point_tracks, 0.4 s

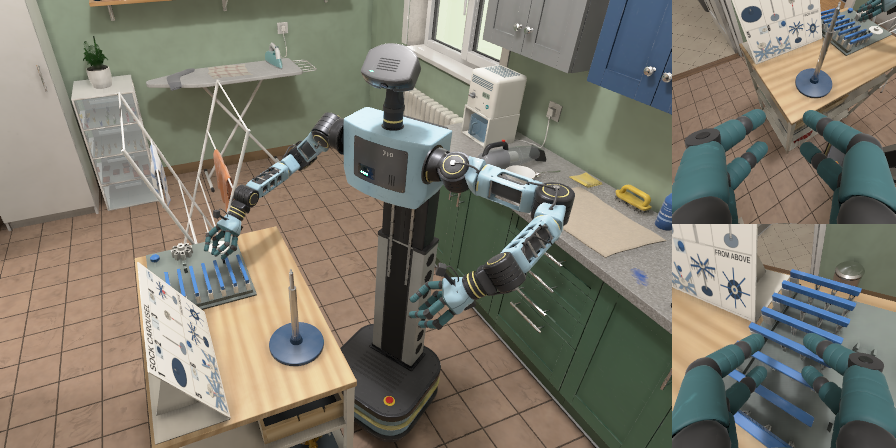R -412 95 1660, -45 88 -17, -77 -28 57, 36, tips 19 -26 131, 19 26 131, -19 26 131, -19 -26 131. L 197 205 1146, -75 46 47, 16 -56 81, 34, tips 18 25 131, 19 -25 131, -19 -25 131, -19 25 131. Base. Camera 1155, -1 -82 -57
0: (231.6, 220.1, 1.680)
1: (219.8, 253.5, 1.644)
2: (209.6, 248.4, 1.676)
3: (0.019, -0.026, 0.131)
4: (0.019, 0.026, 0.131)
5: (-0.019, 0.026, 0.131)
6: (-0.019, -0.026, 0.131)
10: (462.7, 289.6, 1.089)
11: (418.5, 301.9, 1.168)
12: (418.0, 318.2, 1.124)
13: (0.018, 0.025, 0.131)
14: (0.019, -0.025, 0.131)
15: (-0.019, -0.025, 0.131)
16: (-0.019, 0.025, 0.131)
base: (0.000, 0.000, 0.000)

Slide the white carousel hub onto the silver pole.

0: (213.3, 211.6, 1.712)
1: (195.3, 242.1, 1.696)
2: (190.3, 234.7, 1.737)
4: (0.019, 0.027, 0.131)
10: (462.8, 289.7, 1.089)
11: (418.6, 302.0, 1.168)
12: (418.1, 318.4, 1.124)
15: (-0.019, -0.024, 0.131)
